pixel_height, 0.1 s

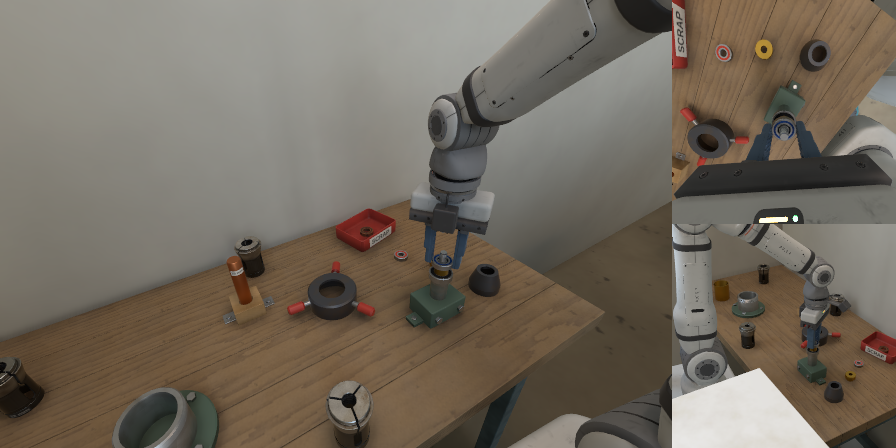R 155 340 410, 0 100 0, 87 0 -48, 34. Base. Camera 468, -4 54 84, 100 7 0

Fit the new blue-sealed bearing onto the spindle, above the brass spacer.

R442260119500479500466
